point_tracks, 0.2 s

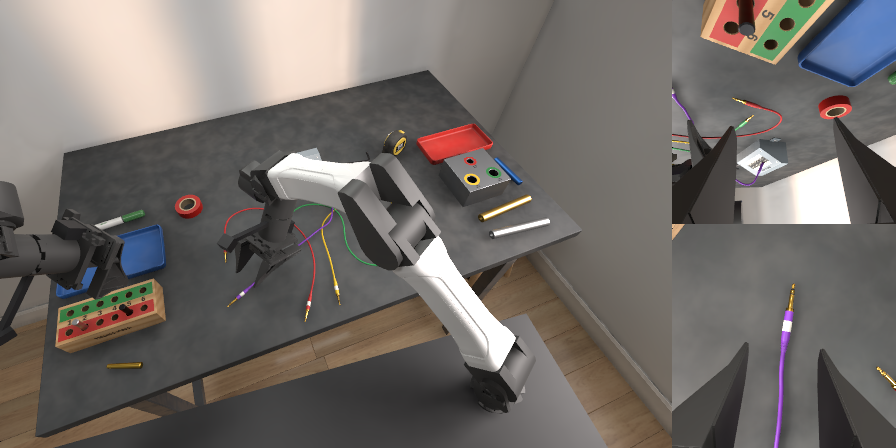R -181 106 712, -31 81 49, -78 -51 35, 50. L -403 87 609, 24 4 97, -87 -43 23, 70. Camera 696, 0 -58 -82
0: (258.8, 227.4, 0.653)
1: (259.0, 284.1, 0.700)
2: (235.3, 264.8, 0.724)
10: (31.6, 281.0, 0.492)
11: (88.0, 260.9, 0.619)
12: (124.5, 284.7, 0.598)

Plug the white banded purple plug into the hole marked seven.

0: (259.0, 228.1, 0.653)
1: (256.1, 282.2, 0.703)
2: (238.3, 267.7, 0.722)
10: (31.7, 281.0, 0.492)
11: (88.1, 260.9, 0.619)
12: (124.6, 284.7, 0.598)
